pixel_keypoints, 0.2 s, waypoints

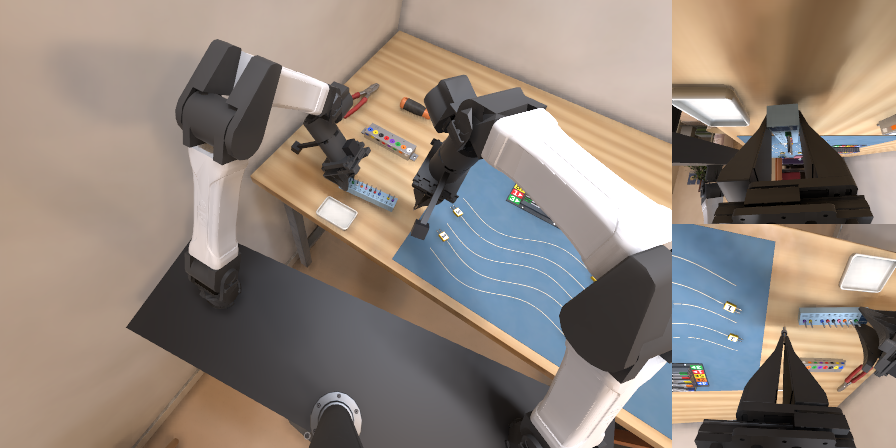R 163 -40 613, -1 22 98, -85 -51 10, 2. L 27 -104 787, 54 63 56, 45 -78 44, 30. Camera 684, 0 -45 -89

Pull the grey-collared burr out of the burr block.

R602437500585472501577465500 L485389521516433511508450518
